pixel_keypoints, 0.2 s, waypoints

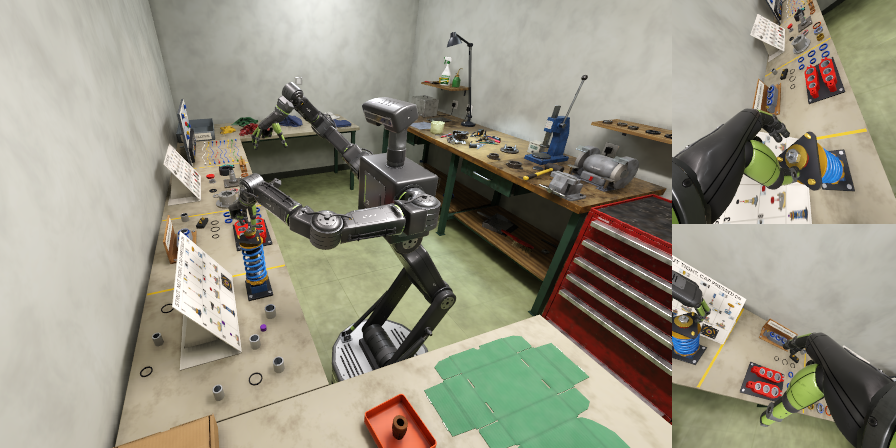R -268 -319 1324, 0 86 52, -99 8 -13, 96, tips 15 -13 123, 24 106 124, 6 106 125, -10 41 66, -22 39 60. L -324 2 1199, 0 86 51, 67 38 -64, 48, tips 15 -15 124, 24 -78 125, 6 -78 125, -10 -40 66, -21 -39 59. Base. Camera 929, 0 -86 -51

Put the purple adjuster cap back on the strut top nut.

R431337500448381500420383500t500500500i500500500m500500500r500500500l500500500 L407449474417500473406488478t500501500i499500500m499500500l501500500
